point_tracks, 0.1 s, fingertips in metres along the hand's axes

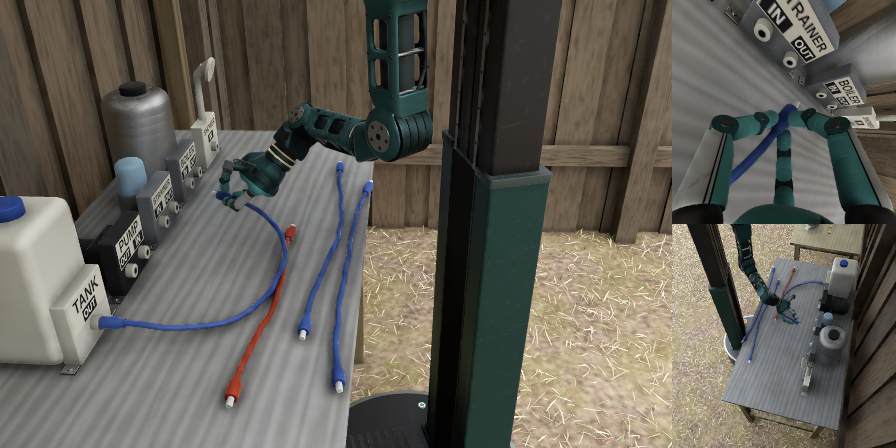R -226 -63 1361, -69 34 64, 17 -79 60, 16, tips 0 -17 151, 12 7 151, -15 9 151. Base. Camera 686, -3 -87 -49
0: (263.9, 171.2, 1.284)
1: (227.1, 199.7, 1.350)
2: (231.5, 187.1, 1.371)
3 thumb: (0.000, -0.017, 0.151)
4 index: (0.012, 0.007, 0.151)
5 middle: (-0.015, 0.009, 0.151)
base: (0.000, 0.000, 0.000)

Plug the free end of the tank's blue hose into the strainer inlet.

0: (262.0, 173.4, 1.279)
1: (222.1, 201.9, 1.336)
2: (223.3, 194.3, 1.348)
3 thumb: (0.000, -0.010, 0.148)
4 index: (0.012, 0.005, 0.150)
5 middle: (-0.008, 0.001, 0.147)
